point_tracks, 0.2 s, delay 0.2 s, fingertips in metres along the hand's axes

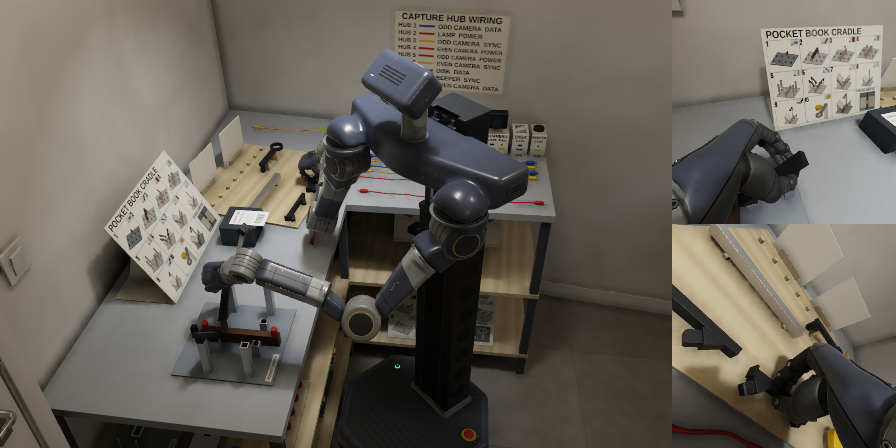R -85 -158 2289, 13 63 77, -94 -16 30, 6, tips 15 34 125, 24 55 126, 6 56 125, -10 40 63, -21 39 57. L -298 144 1717, 13 30 94, 99 3 -14, 15, tips 15 -30 125, 23 -59 125, 6 -61 125, -10 -43 56, -22 -42 51. Base. Camera 1260, -5 -80 -60
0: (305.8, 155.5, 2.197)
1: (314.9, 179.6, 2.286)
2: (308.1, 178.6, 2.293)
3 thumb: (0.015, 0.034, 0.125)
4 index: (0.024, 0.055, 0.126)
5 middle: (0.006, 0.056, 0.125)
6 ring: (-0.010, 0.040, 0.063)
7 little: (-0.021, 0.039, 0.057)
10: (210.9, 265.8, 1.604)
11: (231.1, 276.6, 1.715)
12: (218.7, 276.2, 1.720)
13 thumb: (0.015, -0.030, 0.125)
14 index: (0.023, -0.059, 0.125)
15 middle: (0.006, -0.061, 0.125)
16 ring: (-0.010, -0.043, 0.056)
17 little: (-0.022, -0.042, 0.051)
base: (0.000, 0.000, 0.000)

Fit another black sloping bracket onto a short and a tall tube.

0: (305.4, 148.7, 2.181)
1: (313.7, 173.1, 2.270)
2: (308.5, 172.3, 2.276)
3 thumb: (0.017, 0.050, 0.119)
4 index: (0.022, 0.046, 0.122)
5 middle: (0.006, 0.049, 0.122)
6 ring: (-0.010, 0.040, 0.059)
7 little: (-0.021, 0.040, 0.053)
10: (211.1, 266.2, 1.605)
11: (228.7, 277.0, 1.717)
12: (221.5, 276.7, 1.720)
13 thumb: (0.017, -0.049, 0.119)
14 index: (0.021, -0.048, 0.121)
15 middle: (0.005, -0.053, 0.122)
16 ring: (-0.011, -0.042, 0.056)
17 little: (-0.021, -0.042, 0.050)
